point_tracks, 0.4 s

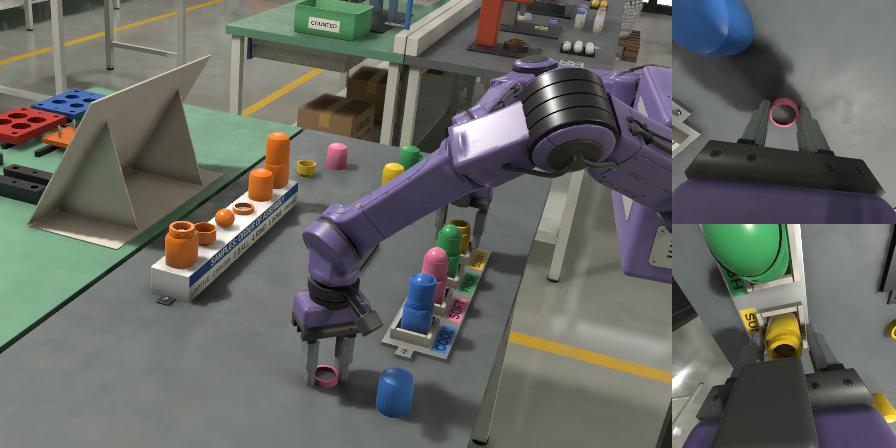R 228 23 1499, -9 90 42, -93 -22 28, 61. L -16 208 1131, -9 90 43, -93 8 -37, 39. Base. Camera 682, 9 -90 -42
0: (466.8, 175.8, 1.448)
1: (477.9, 240.1, 1.488)
2: (435.7, 230.2, 1.510)
10: (331.2, 297.3, 1.080)
11: (304.2, 373.5, 1.120)
12: (343.3, 367.1, 1.142)
base: (0.000, 0.000, 0.000)

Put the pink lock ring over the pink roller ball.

0: (471.4, 146.5, 1.429)
1: (482.5, 212.5, 1.468)
2: (439.7, 202.9, 1.491)
10: (339.4, 262.2, 1.066)
11: (314.3, 340.2, 1.107)
12: (348.4, 335.2, 1.126)
